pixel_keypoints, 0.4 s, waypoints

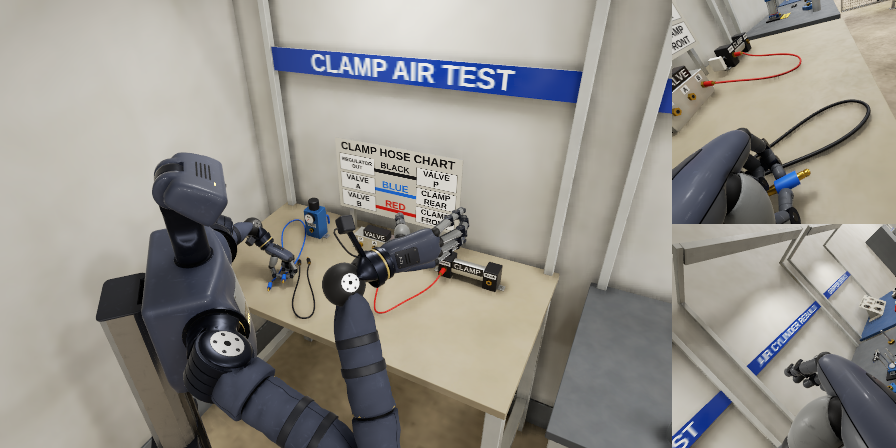R 175 -14 919, 37 -51 78, 90 -3 -44, 96, tips 15 -12 123, 21 106 124, 4 106 125, -13 107 122, -28 104 102. L -185 201 1782, 7 98 21, -99 4 13, 3, tips 18 -34 106, 18 -58 108, 7 -45 63, -10 -43 56, -22 -41 51. Base. Camera 1150, -8 -84 -54

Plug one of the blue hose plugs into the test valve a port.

R576540500 L445531498446578497449579498t500496498i501507497m500500500r500500500l500500500 B500500500
